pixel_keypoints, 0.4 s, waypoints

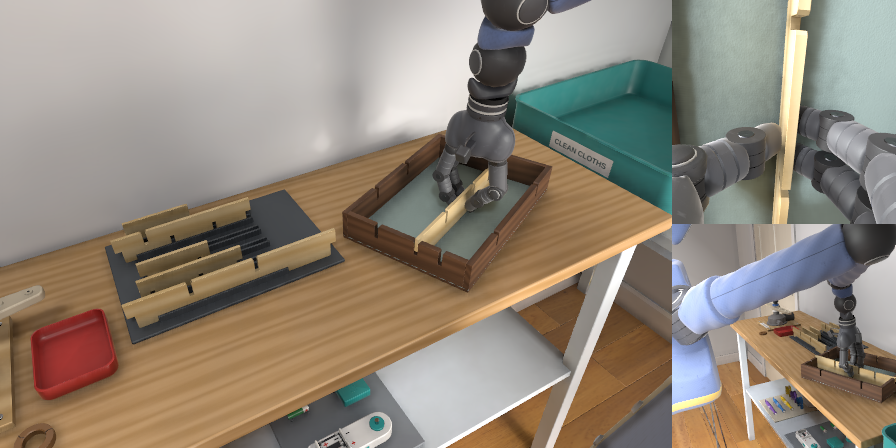R 232 -44 918, 0 73 68, -80 -41 44, 0, tips 0 -11 176, 15 11 178, -15 11 178. Base. Camera 1425, -4 -79 -61

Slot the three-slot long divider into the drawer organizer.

R640385502632470503623464503t500505497i500495498m500495498 B500500500
